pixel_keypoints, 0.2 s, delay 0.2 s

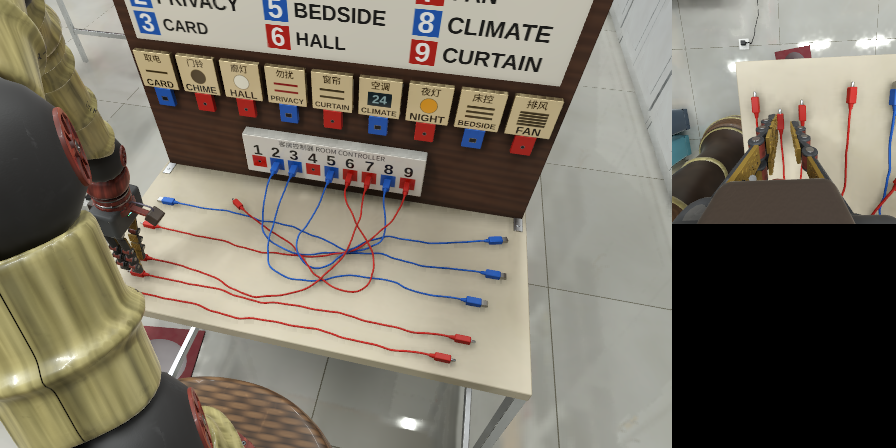R -416 70 975, -11 64 76, 24 -72 65, 21. Camera 820, -1 -67 -74

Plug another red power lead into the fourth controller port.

R287493500295560500305538500
